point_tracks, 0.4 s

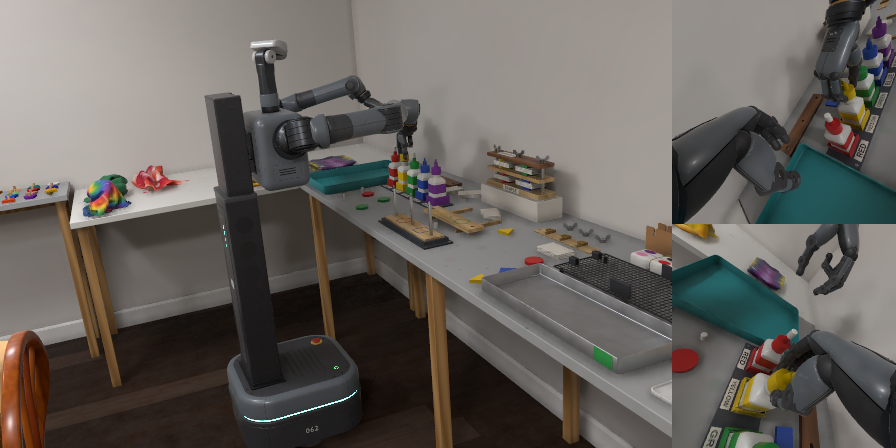R 274 -278 2586, 10 95 29, -9 -28 95, 28, tips 17 24 123, 25 68 125, 6 68 125, -14 43 56. L 191 -409 2746, 10 95 29, -98 5 20, 44, tips 17 -17 123, 26 -77 125, 6 -77 124, -13 -40 67. Base. Camera 669, -10 -95 -29
0: (400.9, 124.2, 2.551)
1: (404.2, 155.0, 2.563)
2: (402.0, 152.9, 2.608)
3: (0.017, 0.024, 0.123)
4: (0.025, 0.068, 0.125)
5: (0.006, 0.068, 0.125)
6: (-0.014, 0.043, 0.056)
10: (377.3, 98.8, 2.711)
11: (372.3, 127.7, 2.752)
12: (387.2, 126.6, 2.739)
13: (0.017, -0.017, 0.123)
14: (0.026, -0.077, 0.125)
15: (0.006, -0.077, 0.124)
16: (-0.013, -0.040, 0.067)
base: (0.000, 0.000, 0.000)

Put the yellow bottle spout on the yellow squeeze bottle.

0: (401.2, 125.5, 2.553)
1: (404.1, 156.0, 2.572)
2: (402.5, 154.4, 2.604)
3: (0.018, 0.041, 0.120)
4: (0.024, 0.059, 0.123)
5: (0.006, 0.060, 0.122)
6: (-0.013, 0.043, 0.056)
10: (377.6, 98.9, 2.711)
11: (372.6, 127.8, 2.752)
12: (387.4, 126.6, 2.739)
16: (-0.013, -0.040, 0.066)
